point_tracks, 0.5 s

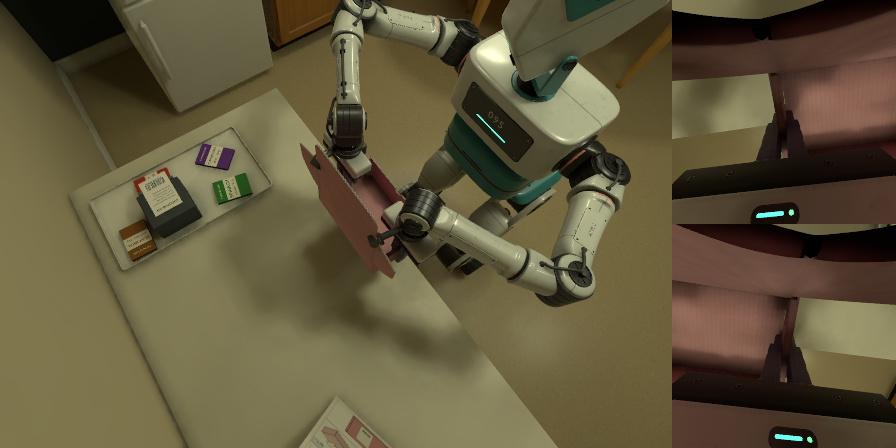R 23 -105 1027, -1 39 92, -55 -77 32, 9. L 150 73 954, -1 38 92, -55 -77 31, 9. Base. Camera 1808, 1 -38 -92
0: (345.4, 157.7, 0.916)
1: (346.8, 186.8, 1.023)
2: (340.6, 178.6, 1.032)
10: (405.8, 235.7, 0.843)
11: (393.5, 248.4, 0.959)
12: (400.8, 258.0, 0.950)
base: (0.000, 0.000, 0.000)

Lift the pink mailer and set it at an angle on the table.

0: (345.5, 158.0, 0.917)
1: (345.8, 185.7, 1.025)
2: (341.5, 180.0, 1.031)
10: (405.8, 235.8, 0.845)
11: (394.5, 250.0, 0.959)
12: (399.5, 256.5, 0.952)
base: (0.003, 0.000, 0.021)
